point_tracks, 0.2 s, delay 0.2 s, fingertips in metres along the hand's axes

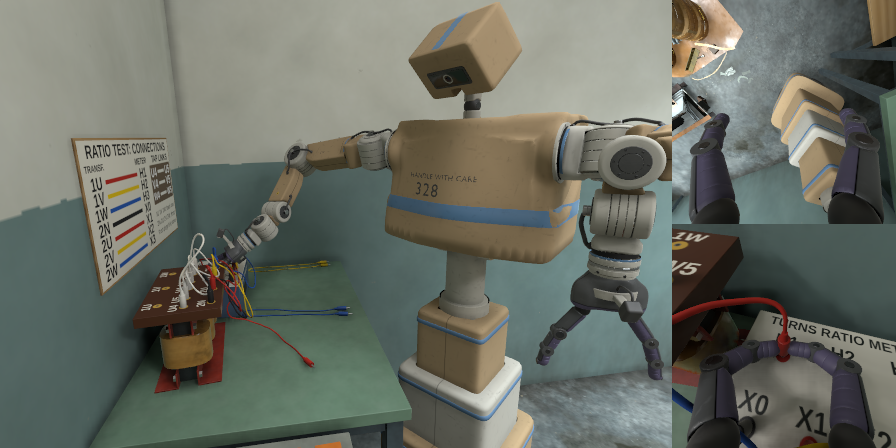R -405 159 1124, -76 62 -16, -37 -22 90, 6, tips 0 -12 130, 0 11 132. L 400 213 563, 3 97 24, -96 -4 28, 126, tips 0 75 146, 0 -74 147. Base. Camera 531, -3 -97 -23
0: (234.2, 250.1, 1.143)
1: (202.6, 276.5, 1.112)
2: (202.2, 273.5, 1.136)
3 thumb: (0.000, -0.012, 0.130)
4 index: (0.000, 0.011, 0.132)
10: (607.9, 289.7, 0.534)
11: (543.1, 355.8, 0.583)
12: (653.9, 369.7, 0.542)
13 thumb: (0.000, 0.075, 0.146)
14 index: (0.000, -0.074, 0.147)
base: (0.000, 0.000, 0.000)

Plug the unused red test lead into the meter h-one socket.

0: (235.6, 252.7, 1.146)
1: (204.1, 278.7, 1.118)
2: (203.7, 276.4, 1.136)
3 thumb: (0.000, 0.006, 0.118)
4 index: (0.000, -0.016, 0.110)
10: (608.2, 289.7, 0.534)
11: (543.4, 355.9, 0.583)
12: (654.1, 369.8, 0.542)
